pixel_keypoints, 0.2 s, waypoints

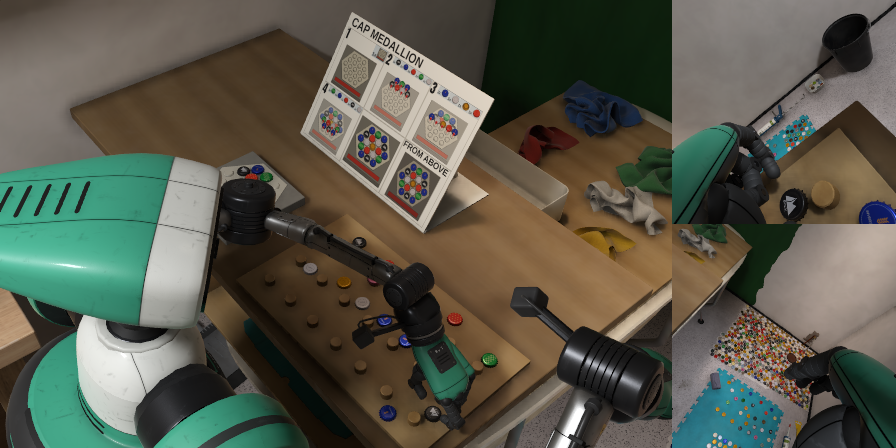R 296 206 775, 0 71 70, 82 -40 41, 96, tips 15 -12 123, 21 106 124, 4 106 125, -13 107 122, -28 104 102. L 155 297 1169, -2 70 71, -59 -58 56, 24, tips 16 -20 106, 17 -74 108, 6 -43 74, -10 -40 66, -21 -39 60. Base. Camera 1914, 0 -71 -70

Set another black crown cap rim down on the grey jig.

R810687500739831499811747499 L603722511585768511604801509t500501501m500500500r500500499l500500500 B500500500
